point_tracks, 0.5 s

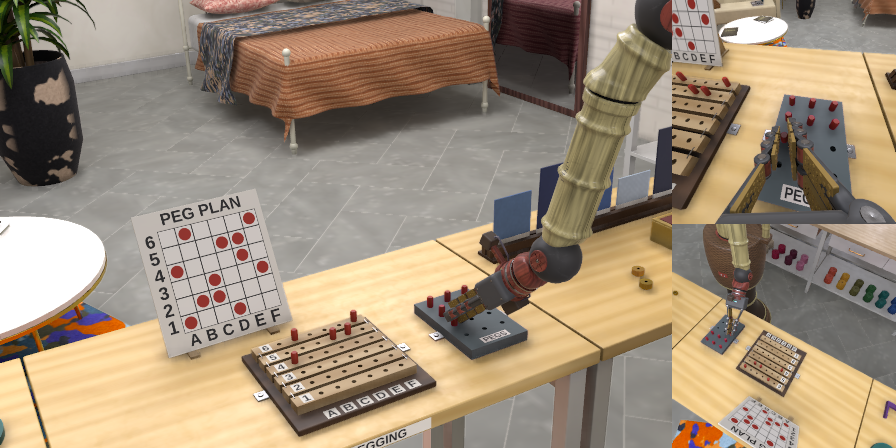R 225 163 1541, -45 40 80, 76 -31 58, 11. Camera 851, -5 -91 -41
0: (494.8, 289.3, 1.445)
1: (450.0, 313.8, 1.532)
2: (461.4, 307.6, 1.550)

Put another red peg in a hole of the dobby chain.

0: (494.7, 277.0, 1.435)
1: (451.7, 301.3, 1.526)
2: (459.0, 297.5, 1.537)
